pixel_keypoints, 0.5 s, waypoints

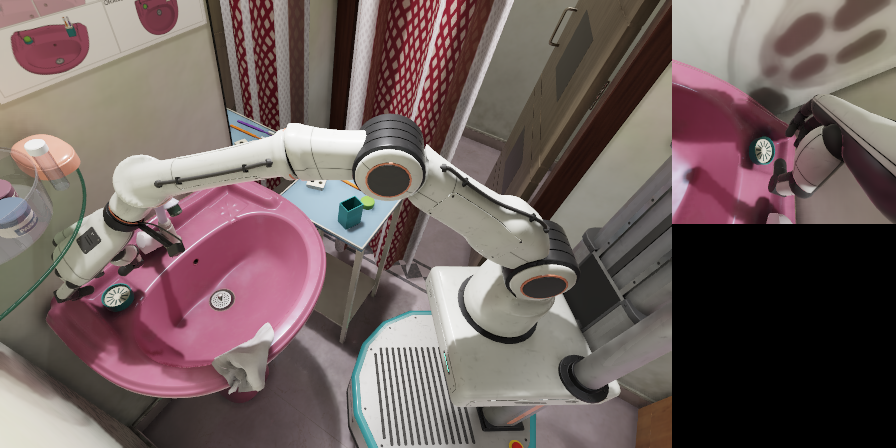R -482 122 780, -29 44 85, -73 47 -50, 29, tips 23 31 155, 23 102 157, 9 62 105, -14 57 94, -30 56 85. Base. Camera 1572, 7 -65 -75

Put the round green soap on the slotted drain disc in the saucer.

R255550489284571493257593488t500495508i499509509m500500500r500500500l500500500 B500499500
